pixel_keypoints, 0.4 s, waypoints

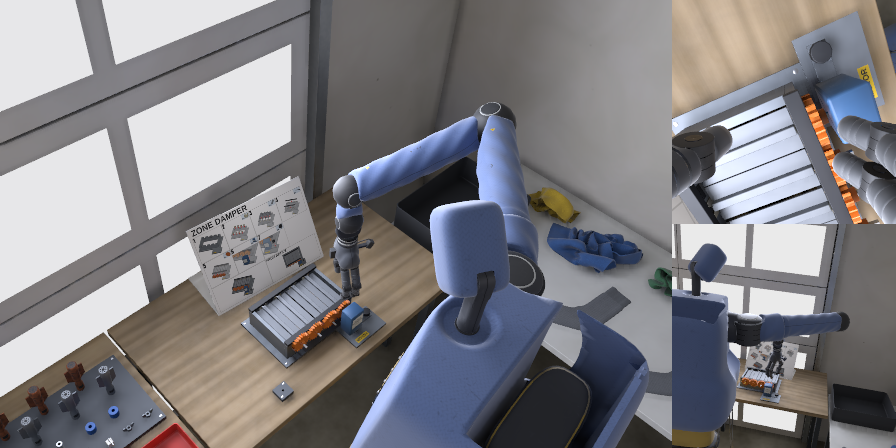R 22 171 2025, -5 69 72, 30 70 -65, 79, tips 0 -51 177, 15 50 178, -15 50 178. Base. Camera 1736, 5 -69 -72

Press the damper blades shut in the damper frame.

R523540490509566485529593496t500499500i500500500m500500500 B500500500
